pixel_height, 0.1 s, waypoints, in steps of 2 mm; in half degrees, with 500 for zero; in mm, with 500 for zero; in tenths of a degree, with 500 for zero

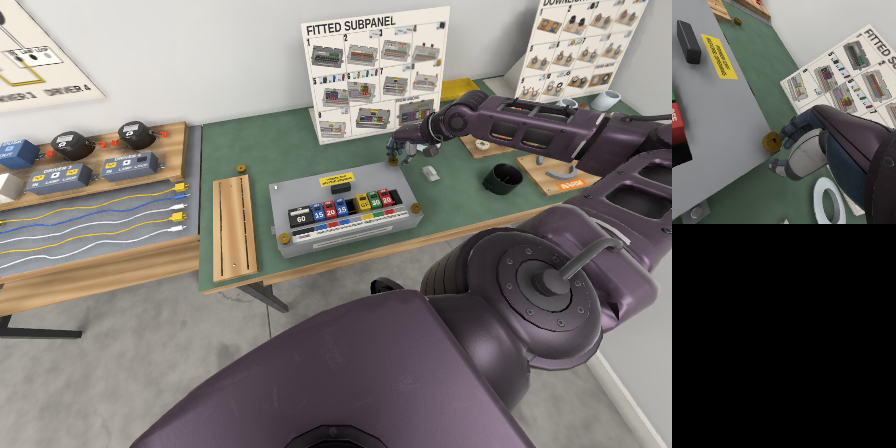R 166 448 437, 0 100 0, -70 0 71, 24, tips 12 22 104, 18 59 106, 3 57 106, -11 49 103, -23 51 92. Base. Camera 1379, 0 88 47, 100 0 0

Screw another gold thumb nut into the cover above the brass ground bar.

R394156466500500500499t500500500i499496499m500500500r500499500l500499500 B500500500
